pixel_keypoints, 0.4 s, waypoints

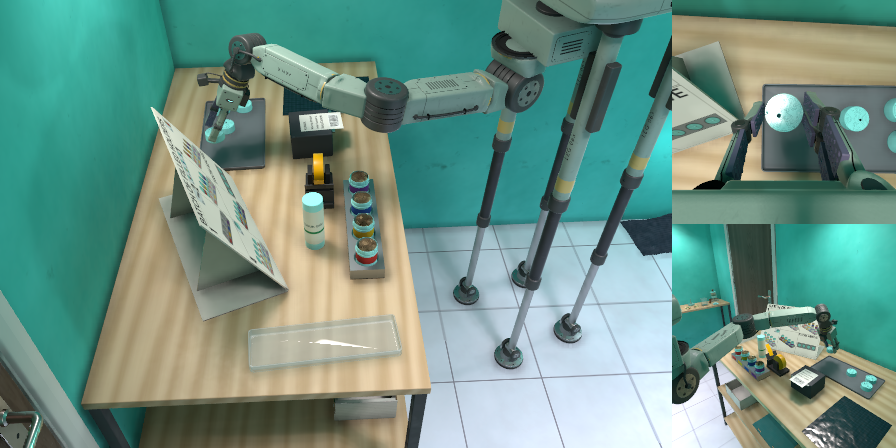R -314 -247 1575, -44 67 60, -9 -70 71, 49. Base. Camera 1031, -2 -71 -70

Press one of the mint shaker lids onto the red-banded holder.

R415287452399358453397338450 B500500500
